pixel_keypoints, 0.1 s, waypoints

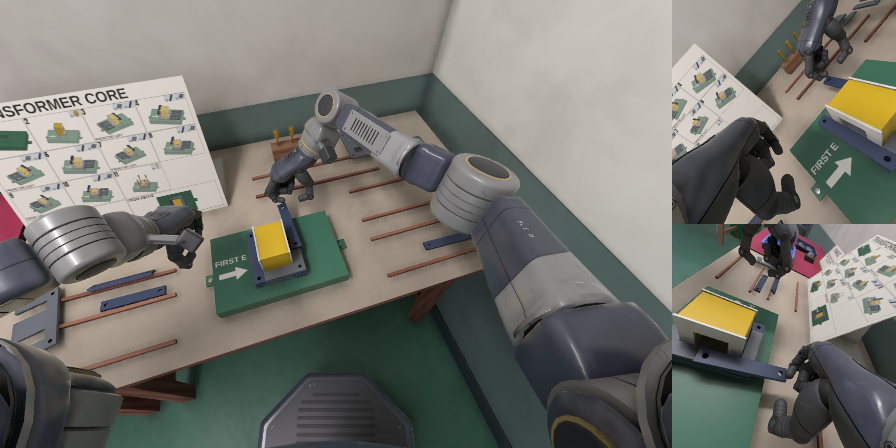R -104 -51 680, 2 73 69, -99 8 -6, 17, tips 17 25 106, 17 69 108, 6 44 74, -10 41 64, -22 40 58. L -271 46 551, 0 57 82, 0 82 -57, 17, tips 17 -25 106, 17 -70 108, 6 -43 74, -10 -41 66, -22 -39 59. Base. Head 0 55. Camera 593, 0 -57 -82

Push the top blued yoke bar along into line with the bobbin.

R449397515464463514447464513t500500500i499500500m500500500r500499499l501500502 L330478500358548497363520503t499501501i500500500m499500500r500500500l500500499 B500500500 E500499
